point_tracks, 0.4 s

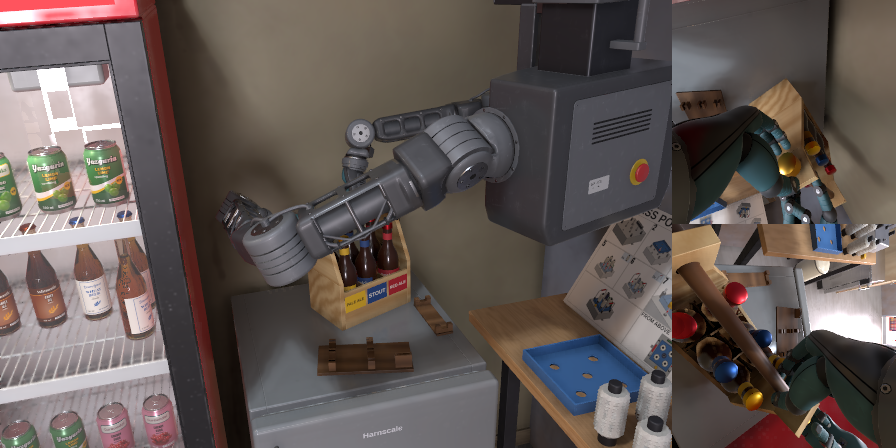R 6 -7 1501, -60 70 39, 52 71 -47, 12, tips 16 30 124, 23 57 125, 6 57 124, -10 43 56. L -64 13 1463, 81 -27 52, -6 -92 -38, 41, tips 15 -19 124, 24 -74 125, 6 -75 125, -10 -40 66. Base. Camera 843, -6 -92 -39
0: (366.7, 185.6, 1.454)
1: (334.1, 215.8, 1.508)
2: (340.7, 224.6, 1.493)
3: (0.016, 0.030, 0.124)
4: (0.023, 0.057, 0.125)
5: (0.006, 0.057, 0.124)
6: (-0.010, 0.043, 0.056)
10: (266.6, 241.9, 1.400)
11: (308.1, 216.7, 1.452)
12: (310.0, 239.4, 1.475)
13: (0.015, -0.019, 0.124)
14: (0.024, -0.074, 0.125)
15: (0.006, -0.075, 0.125)
16: (-0.010, -0.040, 0.066)
base: (0.000, 0.000, 0.000)

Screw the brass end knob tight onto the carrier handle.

0: (366.5, 185.5, 1.454)
1: (335.1, 217.4, 1.505)
2: (339.2, 223.0, 1.496)
3: (0.017, 0.047, 0.119)
4: (0.023, 0.053, 0.123)
5: (0.005, 0.048, 0.120)
10: (268.0, 241.7, 1.403)
11: (306.1, 219.4, 1.472)
12: (314.8, 236.3, 1.459)
13: (0.015, -0.025, 0.124)
14: (0.024, -0.068, 0.126)
15: (0.006, -0.067, 0.126)
